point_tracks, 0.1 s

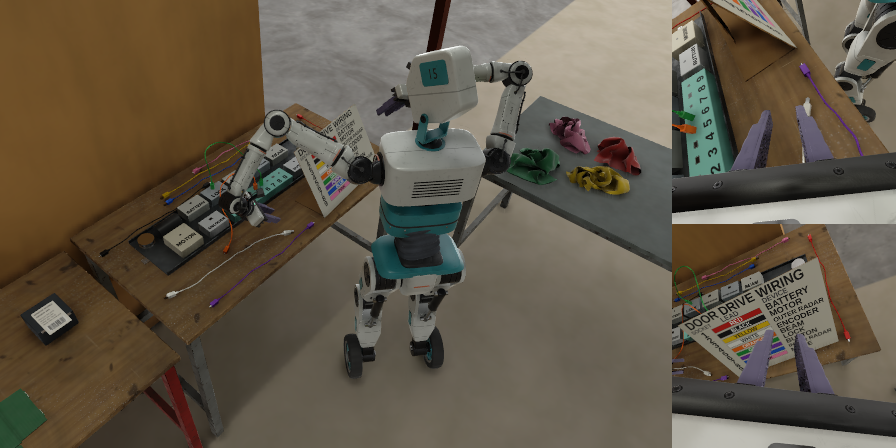R 182 -429 2005, -58 29 76, 78 -5 62, 31. L -234 -32 1957, 44 15 88, 53 75 -39, 35. Base. Camera 1496, 5 -69 -72
0: (404.1, 95.9, 1.914)
1: (377.8, 110.3, 1.989)
2: (387.4, 111.4, 2.021)
10: (253.8, 208.9, 1.851)
11: (276.0, 220.0, 1.946)
12: (268.8, 209.1, 1.968)
base: (0.000, 0.000, 0.000)

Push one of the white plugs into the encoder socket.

0: (404.0, 95.9, 1.914)
1: (377.7, 110.3, 1.989)
2: (387.4, 111.4, 2.021)
10: (250.1, 219.4, 1.865)
11: (276.8, 228.4, 1.947)
12: (269.5, 218.8, 1.975)
